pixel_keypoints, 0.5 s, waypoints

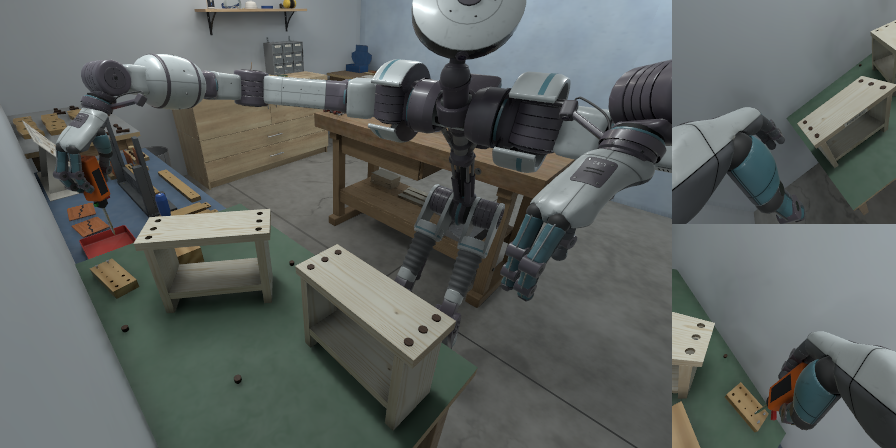R -591 -105 849, -6 86 51, -37 46 -81, 36, tips 9 32 151, 30 84 154, 7 92 155. L 291 58 492, 0 84 54, 81 -31 50, 100, tips 21 3 153, 30 -118 155, 6 -118 154. Base. Camera 646, 0 -85 -53

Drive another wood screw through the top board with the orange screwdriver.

R235401543259463533243472549t503520495i500489497m500490497 L732447500720538498679583503t500500500i500500500m500500500 B500500500
